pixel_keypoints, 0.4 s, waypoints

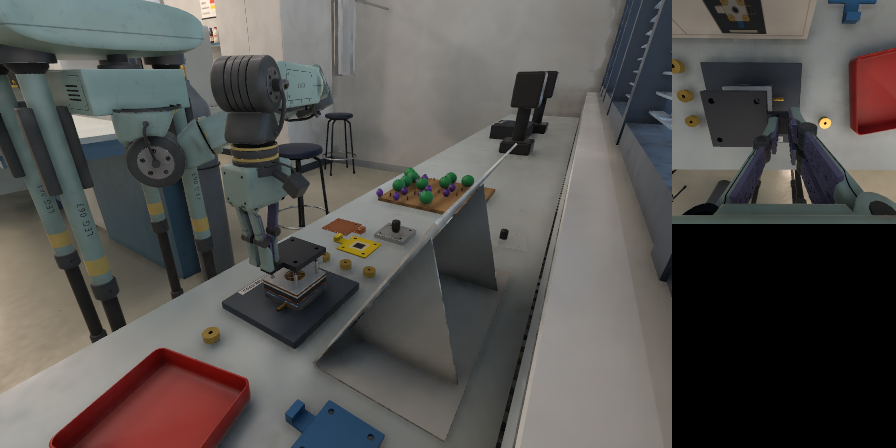R -109 48 519, 1 91 41, -57 34 -75, 11. Base. Camera 386, -1 -91 -42

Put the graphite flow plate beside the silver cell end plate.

R494399648498495626492500646 B500500500
